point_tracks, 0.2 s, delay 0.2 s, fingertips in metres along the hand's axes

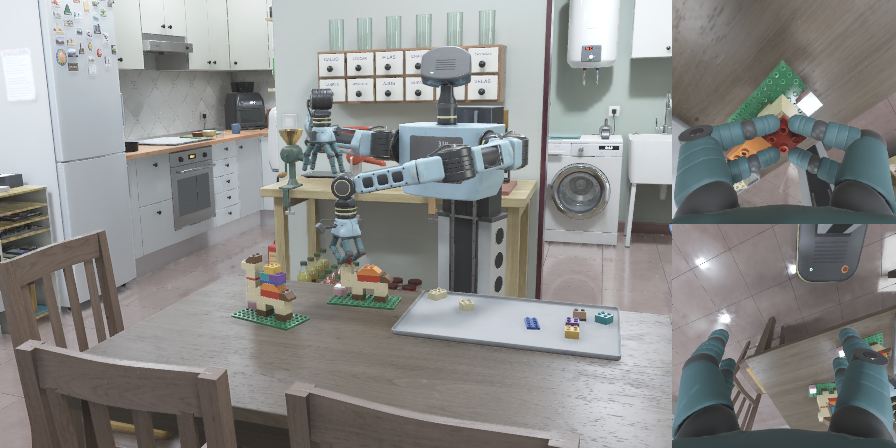R -42 -183 2195, 3 98 21, 74 12 -66, 112, tips 19 -66 131, 19 66 131, -19 66 131, -19 -66 131. L 31 112 1890, 3 98 20, -43 -17 88, 6, tips 19 11 108, 19 -11 108, -19 -11 108, -19 12 108. Camera 609, -2 -98 -21
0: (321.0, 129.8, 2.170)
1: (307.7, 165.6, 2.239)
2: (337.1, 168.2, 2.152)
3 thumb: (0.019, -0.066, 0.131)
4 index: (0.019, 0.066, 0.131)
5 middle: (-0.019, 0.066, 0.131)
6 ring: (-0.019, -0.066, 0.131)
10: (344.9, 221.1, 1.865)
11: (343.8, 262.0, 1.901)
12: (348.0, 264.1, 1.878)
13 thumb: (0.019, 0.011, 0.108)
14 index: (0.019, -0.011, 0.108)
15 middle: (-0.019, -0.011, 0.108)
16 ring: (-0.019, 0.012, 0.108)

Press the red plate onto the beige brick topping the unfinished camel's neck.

0: (320.9, 129.8, 2.170)
1: (307.6, 165.6, 2.239)
2: (337.1, 168.3, 2.152)
10: (345.6, 221.0, 1.865)
11: (344.9, 262.1, 1.898)
12: (348.1, 263.7, 1.880)
13 thumb: (0.019, -0.001, 0.097)
14 index: (0.019, 0.008, 0.091)
15 middle: (-0.019, 0.008, 0.089)
16 ring: (-0.019, -0.006, 0.090)
